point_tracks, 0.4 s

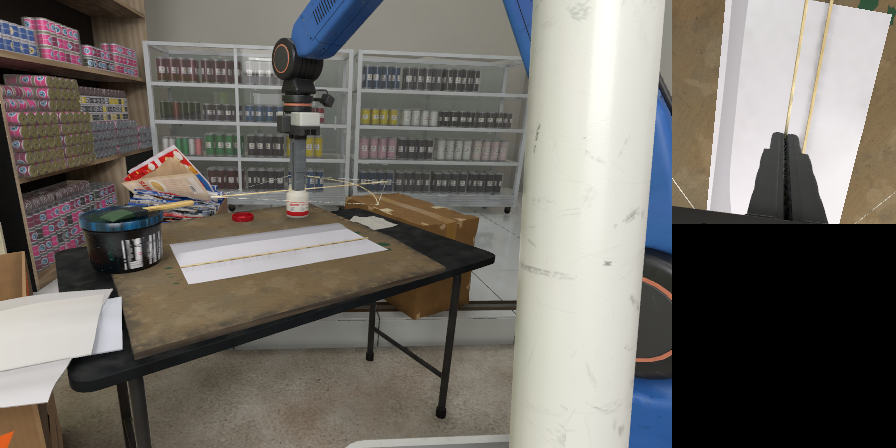R -90 -92 933, -2 96 28, 50 25 -83, 2. Camera 327, 3 -96 -27
0: (296.8, 132.0, 0.900)
1: (295.0, 183.3, 0.943)
2: (299.0, 184.9, 0.924)

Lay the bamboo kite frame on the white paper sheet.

0: (271.5, 167.8, 0.886)
1: (270.8, 218.3, 0.927)
2: (273.9, 220.4, 0.911)
